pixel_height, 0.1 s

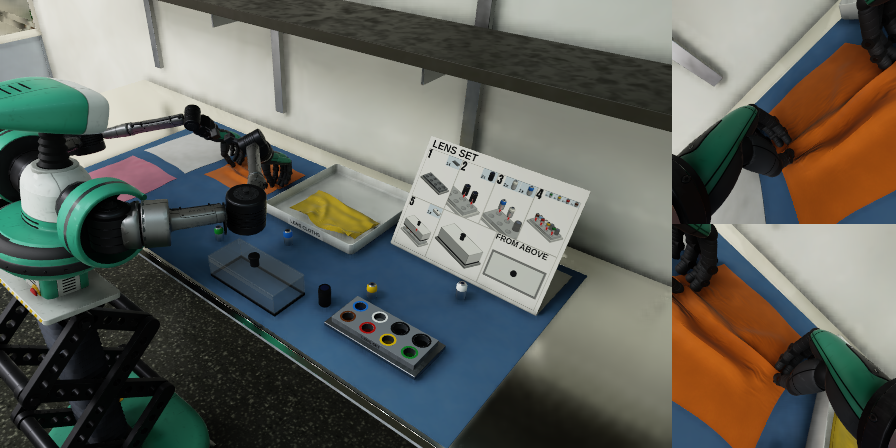R -196 889 1573, -1 100 6, 52 -5 85, 3, tips 15 37 125, 21 55 126, 4 54 126, -13 50 122, -28 51 110. L -336 891 1707, 7 100 4, -78 8 -62, 8, tips 16 -37 122, 20 -59 124, 4 -62 124, -13 -59 122, -28 -60 109. Base. Camera 906, 0 55 83, 100 0 0

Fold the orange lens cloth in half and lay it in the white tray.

R273181017500500500497t500508499i500494500m500493499r500497500l500497500 L235162015500500500498t499498499i500501500m500500500r500501500l500501500
